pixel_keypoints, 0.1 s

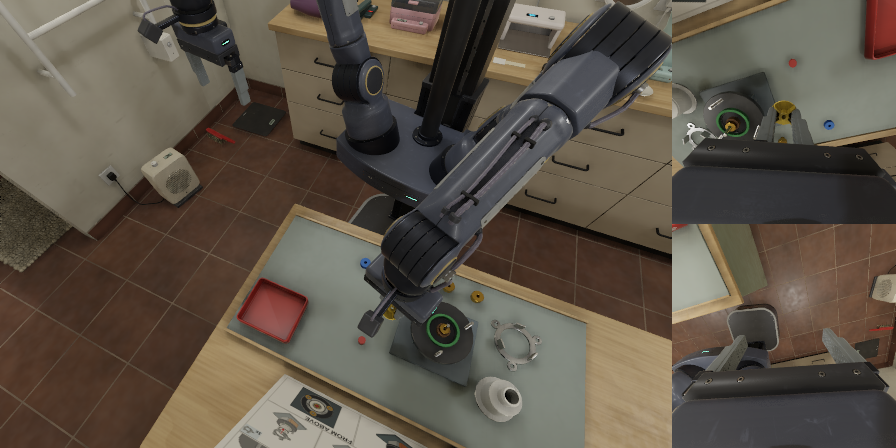R -235 -283 636, 2 53 85, -82 -47 32, 110. L 102 149 549, 2 53 84, -71 -59 39, 21. Base. Camera 662, -2 -53 -84

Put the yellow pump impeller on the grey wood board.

R364203500 L547591579533617560548633570
